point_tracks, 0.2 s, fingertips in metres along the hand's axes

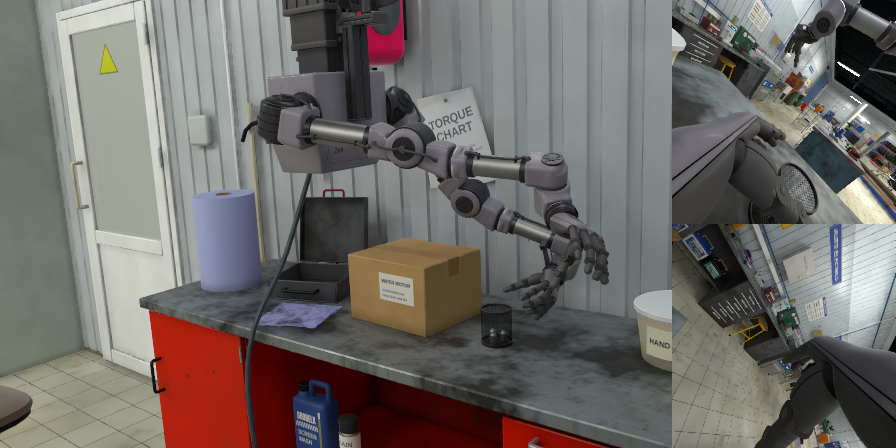R 453 104 1294, -30 89 -33, 43 -18 -88, 96, tips 15 -12 123, 26 105 124, 5 106 125, -16 106 122, -40 102 103. L 475 187 1810, -93 36 -9, -16 -17 97, 96, tips 15 12 123, 26 -105 124, 5 -106 125, -16 -106 122, -40 -102 103. Base. Camera 680, -7 -98 -19
0: (587.1, 221.4, 1.333)
1: (553.7, 281.7, 1.345)
2: (599.3, 274.8, 1.242)
3 thumb: (0.015, -0.012, 0.123)
4 index: (0.026, 0.105, 0.124)
5 middle: (0.005, 0.106, 0.125)
6 ring: (-0.016, 0.106, 0.122)
7 little: (-0.040, 0.102, 0.103)
10: (556.4, 277.5, 1.821)
11: (506.5, 288.3, 1.867)
12: (524.8, 300.4, 1.754)
13 thumb: (0.015, 0.012, 0.123)
14 index: (0.026, -0.105, 0.124)
15 middle: (0.005, -0.106, 0.125)
16 ring: (-0.016, -0.106, 0.122)
17 little: (-0.040, -0.102, 0.103)
base: (0.000, 0.000, 0.000)

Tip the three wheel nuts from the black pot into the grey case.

0: (587.1, 223.0, 1.334)
1: (553.8, 283.3, 1.345)
2: (599.4, 276.5, 1.243)
10: (556.5, 279.2, 1.822)
11: (506.7, 290.0, 1.868)
12: (525.0, 302.2, 1.756)
